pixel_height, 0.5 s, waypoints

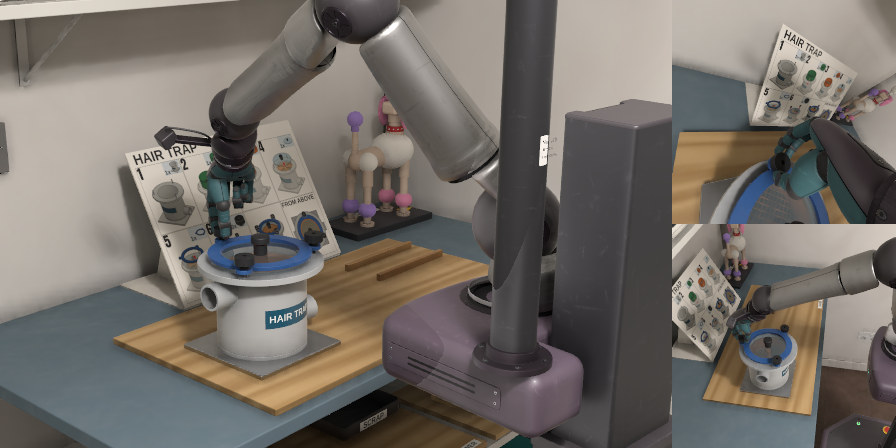R -183 490 1574, 0 100 -1, -20 1 98, 19, tips 12 29 124, 25 62 125, 7 64 125, -10 43 56, -22 42 51. Base. Camera 685, 0 29 96, 100 0 0

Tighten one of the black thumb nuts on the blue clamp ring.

R221226195501583499484t513535485i496485495m499484494r500500500l500499501
